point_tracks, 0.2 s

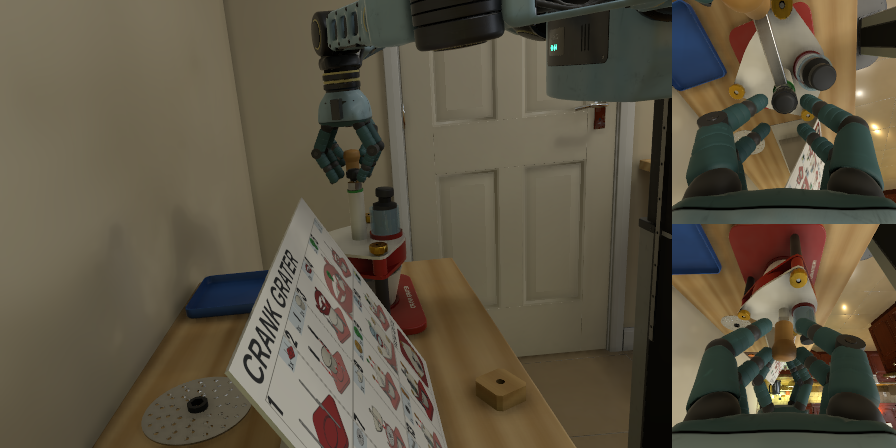R 29 -131 982, 8 96 -28, 99 -10 -4, 23, tips 19 -20 131, 19 20 131, -19 20 131, -19 -20 131. L 24 -86 866, 10 96 27, 95 -1 -31, 32, tips 19 24 131, 19 -24 131, -19 -24 131, -19 23 131. Base. Camera 414, -10 -96 -27
0: (344.9, 97.7, 1.016)
1: (339.2, 155.1, 0.983)
2: (361.9, 152.8, 0.981)
3: (0.019, -0.020, 0.131)
4: (0.019, 0.020, 0.131)
5: (-0.019, 0.020, 0.131)
6: (-0.019, -0.020, 0.131)
10: (342.3, 98.0, 0.833)
11: (364.5, 170.7, 0.858)
12: (334.6, 172.0, 0.874)
13: (0.019, 0.024, 0.131)
14: (0.019, -0.024, 0.131)
15: (-0.019, -0.024, 0.131)
16: (-0.019, 0.023, 0.131)
base: (0.000, 0.000, 0.000)

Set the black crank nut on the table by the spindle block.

0: (344.9, 97.7, 1.016)
1: (339.1, 155.1, 0.983)
2: (361.9, 152.8, 0.981)
5: (-0.019, 0.001, 0.123)
6: (-0.019, -0.001, 0.123)
10: (338.6, 98.2, 0.836)
11: (358.5, 171.8, 0.852)
12: (333.8, 170.9, 0.884)
13: (0.019, 0.024, 0.130)
